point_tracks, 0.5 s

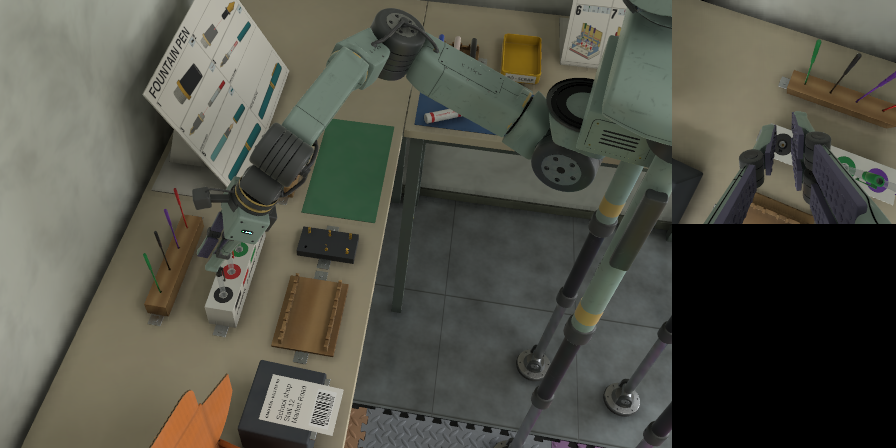R -197 53 1138, -49 61 62, -16 -77 62, 14. Camera 1865, 0 -63 -78
0: (243.8, 209.6, 1.063)
1: (213.8, 264.1, 1.127)
2: (212.6, 247.3, 1.148)

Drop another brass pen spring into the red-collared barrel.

0: (259.7, 195.5, 1.076)
1: (228.9, 249.6, 1.141)
2: (227.8, 233.3, 1.162)
